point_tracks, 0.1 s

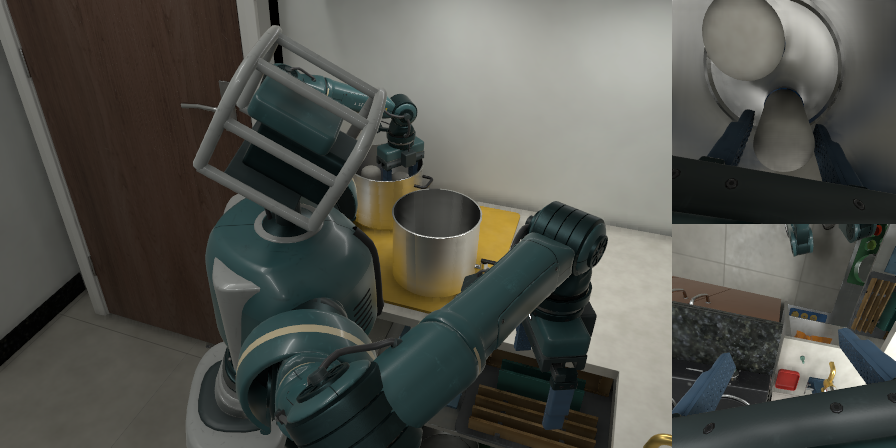R 241 184 764, 4 82 57, -4 -57 82, 110. L 162 -97 1614, 4 82 58, 87 -31 38, 61. Base. Camera 951, -4 -82 -57
0: (552.0, 302.1, 0.695)
1: (553.8, 421.9, 0.711)
2: (521.4, 337.9, 0.817)
10: (399.8, 142.5, 1.545)
11: (412.1, 180.1, 1.629)
12: (385.4, 189.4, 1.598)
base: (0.000, 0.000, 0.000)

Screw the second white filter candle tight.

0: (552.0, 302.1, 0.695)
1: (553.9, 421.9, 0.711)
2: (521.5, 337.9, 0.817)
10: (399.8, 142.5, 1.545)
11: (409.3, 178.5, 1.636)
12: (388.2, 191.1, 1.591)
